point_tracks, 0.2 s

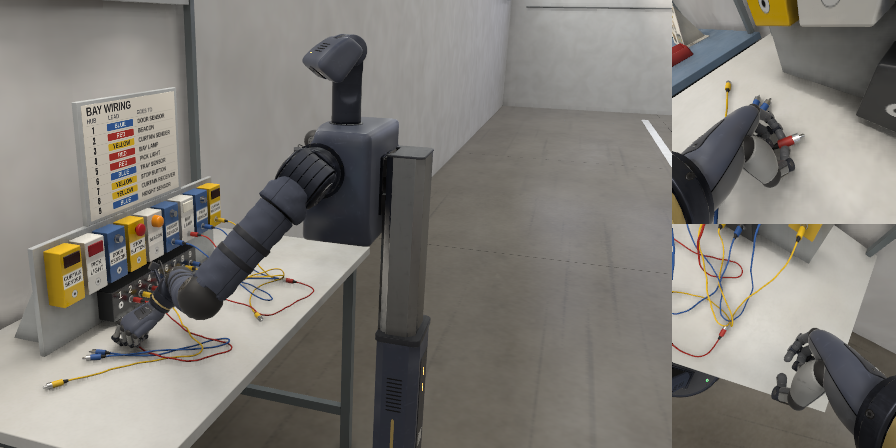R -80 -54 2230, 39 91 -9, -77 38 51, 10, tips 18 29 107, 17 65 108, 6 43 75, -10 40 66, -22 39 60. L -529 310 1733, -25 81 52, 75 -18 64, 3, tips 18 -34 105, 19 -59 107, 7 -44 63, -10 -43 56, -22 -42 51. Base. Camera 803, 2 -96 -29
0: (297.0, 174.0, 2.242)
1: (314.4, 204.9, 2.223)
2: (307.5, 208.6, 2.238)
3: (0.018, 0.029, 0.107)
4: (0.017, 0.065, 0.108)
5: (0.006, 0.043, 0.075)
6: (-0.010, 0.040, 0.066)
7: (-0.022, 0.039, 0.060)
10: (134.7, 308.5, 1.671)
11: (134.3, 341.9, 1.741)
12: (126.0, 344.4, 1.726)
13: (0.018, -0.034, 0.105)
14: (0.019, -0.059, 0.107)
15: (0.007, -0.044, 0.063)
16: (-0.010, -0.043, 0.056)
17: (-0.022, -0.042, 0.051)
base: (0.000, 0.000, 0.000)

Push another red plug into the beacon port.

0: (296.9, 174.0, 2.242)
1: (314.4, 204.9, 2.223)
2: (307.4, 208.6, 2.238)
3: (0.018, 0.028, 0.107)
4: (0.017, 0.066, 0.108)
5: (0.006, 0.044, 0.075)
7: (-0.021, 0.039, 0.060)
10: (134.6, 308.5, 1.671)
11: (133.9, 342.1, 1.740)
12: (126.5, 344.3, 1.727)
13: (0.020, -0.047, 0.099)
14: (0.021, -0.045, 0.100)
15: (0.007, -0.044, 0.064)
16: (-0.010, -0.043, 0.057)
